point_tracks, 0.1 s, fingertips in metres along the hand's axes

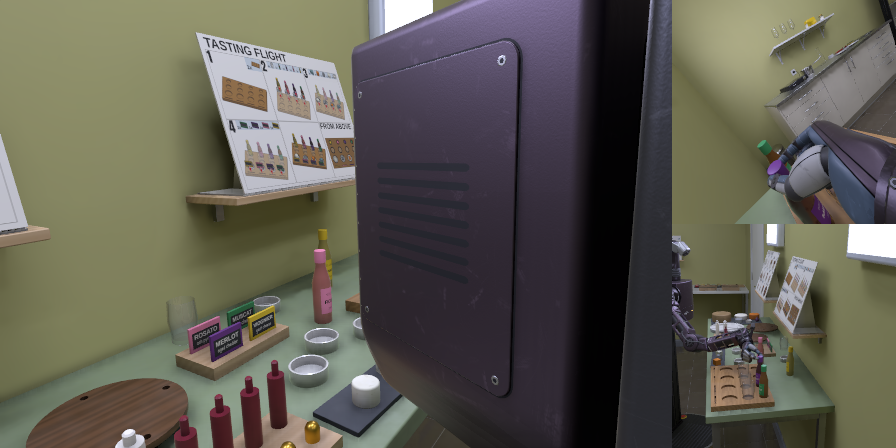R 186 -9 1016, -11 10 99, 99 -6 12, 7, tips 13 26 104, 13 53 105, 6 38 52, -8 36 47, -18 35 43. Base. Camera 1178, -4 -98 -18
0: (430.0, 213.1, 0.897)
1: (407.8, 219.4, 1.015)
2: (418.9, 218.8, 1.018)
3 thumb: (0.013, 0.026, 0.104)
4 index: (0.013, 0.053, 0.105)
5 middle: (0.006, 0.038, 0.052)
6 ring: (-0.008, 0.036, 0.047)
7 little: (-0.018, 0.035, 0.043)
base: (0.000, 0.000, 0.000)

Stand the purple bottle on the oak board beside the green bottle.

0: (429.1, 213.8, 0.897)
1: (408.5, 219.9, 1.014)
2: (416.7, 219.4, 1.017)
3 thumb: (0.017, 0.054, 0.092)
4 index: (0.018, 0.026, 0.092)
7 little: (-0.018, 0.035, 0.042)
